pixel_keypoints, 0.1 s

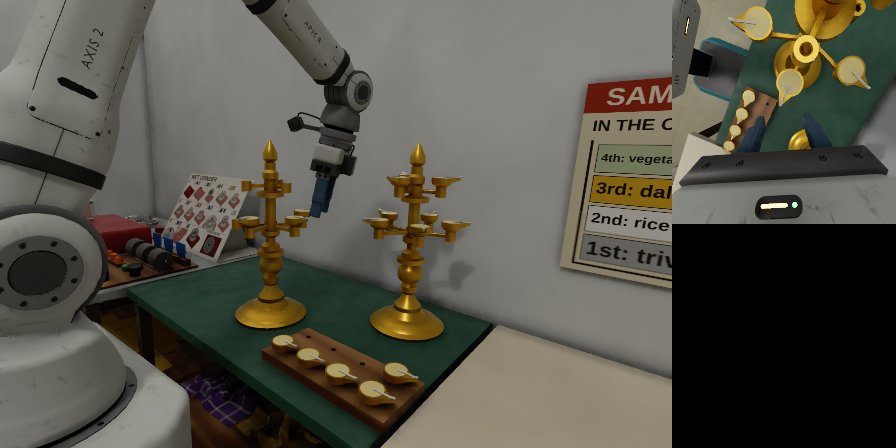R -32 -31 704, -24 94 23, 19 -19 96, 54. Camera 369, 3 -98 -20

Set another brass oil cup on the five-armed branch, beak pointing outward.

R503411437480511442494500444
